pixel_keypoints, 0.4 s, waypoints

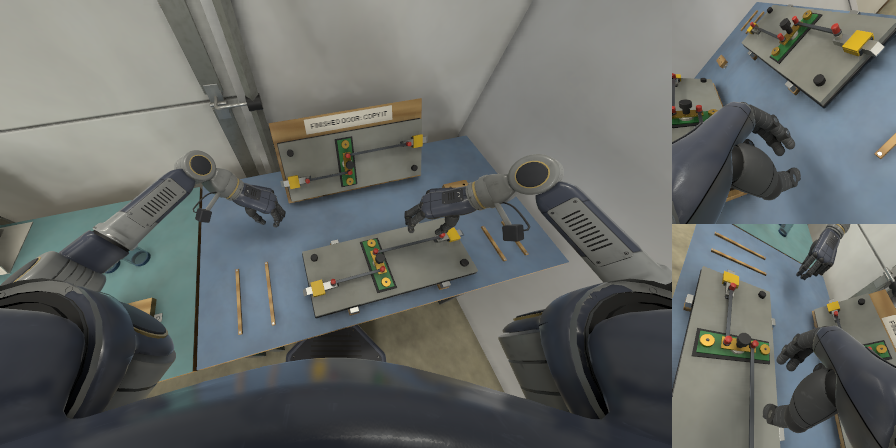R 225 12 572, -1 50 86, -98 -18 10, 50, tips 15 14 125, 23 80 126, 6 79 125, -10 41 66, -21 39 59. L -199 -8 677, 0 50 87, -100 0 0, 22, tips 15 -29 125, 24 -65 125, 7 -65 125, -10 -40 66, -21 -39 59. Base. Head 0 60. Camera 692, 0 -50 -87

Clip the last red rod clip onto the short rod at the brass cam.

R610461505606508502575498508t500500500i500500500m500500500r500500499l500500500 L421459500425495500441495500t500500500i501500500m500500500r500500500l499500500 B500500500 E500499
